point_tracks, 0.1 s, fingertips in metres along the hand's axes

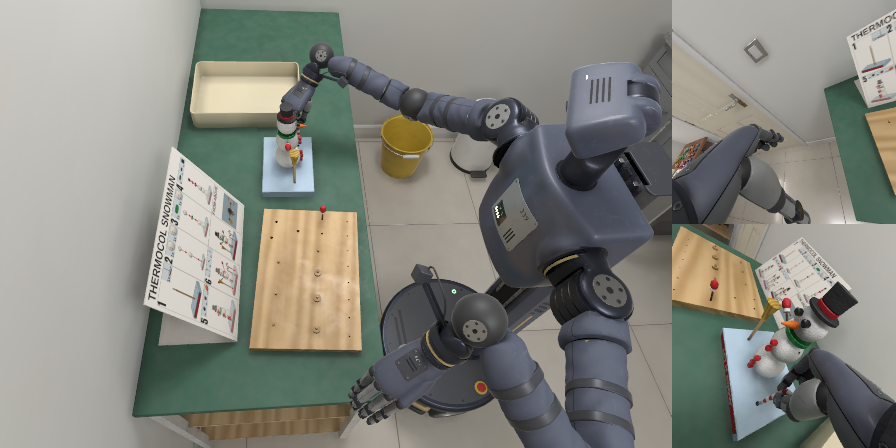R -118 -310 1349, -10 57 82, -64 59 -49, 0, tips 16 39 124, 16 56 125, 6 45 63, -10 43 56, -22 42 51. L 83 263 721, -7 54 84, 87 -37 31, 96, tips 15 12 123, 21 -106 124, 4 -106 125, -13 -107 122, -28 -104 102. Base. Camera 1090, 7 -54 -84
0: (299.0, 93.7, 1.251)
1: (299.8, 123.2, 1.354)
2: (295.5, 126.2, 1.344)
3 thumb: (0.016, 0.039, 0.124)
4 index: (0.016, 0.056, 0.125)
5 middle: (0.006, 0.045, 0.063)
6 ring: (-0.010, 0.043, 0.056)
7 little: (-0.022, 0.042, 0.051)
10: (398.1, 359.9, 0.620)
11: (412.2, 362.7, 0.739)
12: (354.5, 396.1, 0.703)
13 thumb: (0.015, 0.012, 0.123)
14 index: (0.021, -0.106, 0.124)
15 middle: (0.004, -0.106, 0.125)
16 ring: (-0.013, -0.107, 0.122)
17 little: (-0.028, -0.104, 0.102)
base: (0.000, 0.000, 0.000)

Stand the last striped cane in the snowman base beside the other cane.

0: (299.6, 95.5, 1.256)
1: (300.1, 124.7, 1.359)
2: (295.8, 127.7, 1.349)
3 thumb: (0.017, 0.053, 0.119)
4 index: (0.019, 0.043, 0.121)
6 ring: (-0.011, 0.044, 0.055)
7 little: (-0.021, 0.042, 0.052)
10: (398.2, 359.9, 0.620)
11: (412.2, 362.7, 0.740)
12: (354.5, 396.1, 0.703)
